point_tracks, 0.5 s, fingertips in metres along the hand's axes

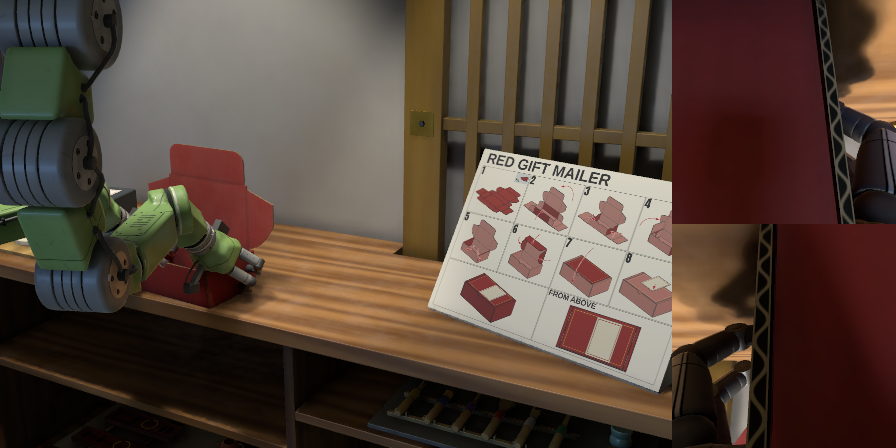R -176 103 1480, 38 49 78, -86 -12 49, 6, tips 18 -13 128, 18 9 127, -18 8 127, -18 -14 129. L -352 74 1580, 34 47 82, -86 -18 47, 7, tips 18 14 129, 18 -9 127, -18 -9 127, -18 14 129. Base. Camera 572, -2 -95 -31
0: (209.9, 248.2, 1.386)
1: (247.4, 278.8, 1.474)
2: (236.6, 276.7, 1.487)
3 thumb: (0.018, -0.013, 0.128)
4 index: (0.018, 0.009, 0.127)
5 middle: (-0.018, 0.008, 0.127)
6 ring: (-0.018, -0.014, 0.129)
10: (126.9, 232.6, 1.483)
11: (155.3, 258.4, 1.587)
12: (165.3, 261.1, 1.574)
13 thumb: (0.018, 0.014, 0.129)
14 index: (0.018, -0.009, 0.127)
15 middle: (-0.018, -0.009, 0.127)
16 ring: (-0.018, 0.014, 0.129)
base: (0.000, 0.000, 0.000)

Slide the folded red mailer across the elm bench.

0: (208.5, 247.1, 1.387)
1: (245.7, 277.8, 1.475)
2: (237.4, 276.0, 1.485)
3 thumb: (0.018, -0.002, 0.122)
4 index: (0.018, -0.005, 0.119)
5 middle: (-0.018, -0.005, 0.119)
6 ring: (-0.018, 0.005, 0.117)
10: (125.3, 225.9, 1.476)
11: (153.4, 249.4, 1.584)
12: (166.6, 252.9, 1.568)
13 thumb: (0.018, 0.020, 0.128)
14 index: (0.018, -0.014, 0.127)
15 middle: (-0.018, -0.015, 0.127)
16 ring: (-0.018, 0.019, 0.128)
